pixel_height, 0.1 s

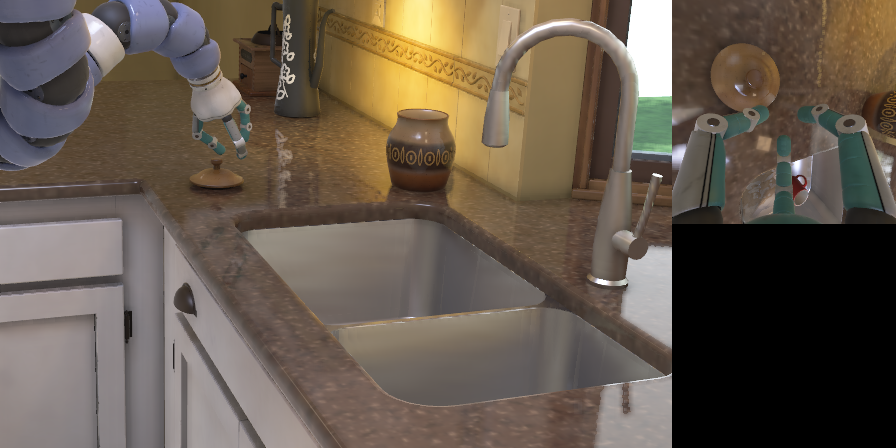R -165 480 1992, 30 85 43, 95 -26 -15, 37, tips 0 -28 146, 22 13 146, -23 13 146. Camera 798, 1 30 95, 100 -4 0

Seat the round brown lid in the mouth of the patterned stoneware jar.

R217151297503499497501t500501500i500499500m502500500
